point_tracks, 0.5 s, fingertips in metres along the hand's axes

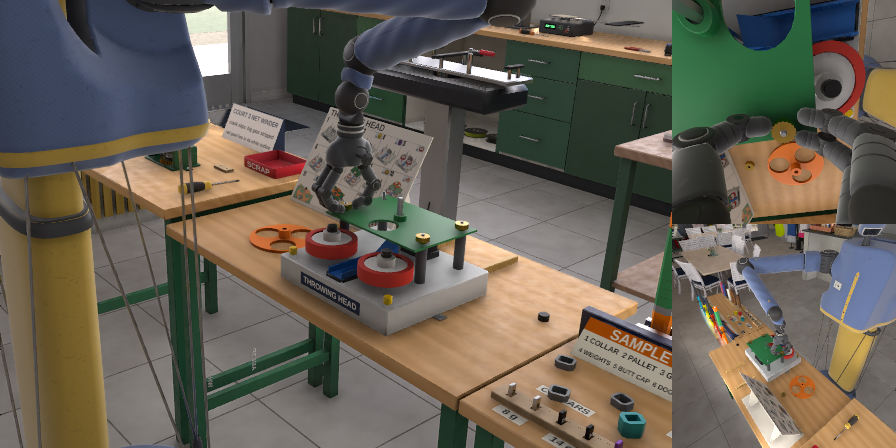R 25 -36 1830, -4 93 36, -88 14 -45, 29, tips 0 -26 159, 15 24 160, -15 25 160. Base. Camera 1548, 3 -93 -36
0: (348.0, 158.5, 1.787)
1: (354.8, 206.4, 1.841)
2: (336.5, 209.0, 1.819)
3 thumb: (0.000, -0.026, 0.159)
4 index: (0.015, 0.024, 0.160)
5 middle: (-0.015, 0.025, 0.160)
base: (0.000, 0.000, 0.000)

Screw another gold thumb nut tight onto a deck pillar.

0: (346.8, 157.6, 1.794)
1: (349.9, 203.9, 1.857)
2: (339.5, 209.6, 1.817)
3 thumb: (0.000, -0.026, 0.158)
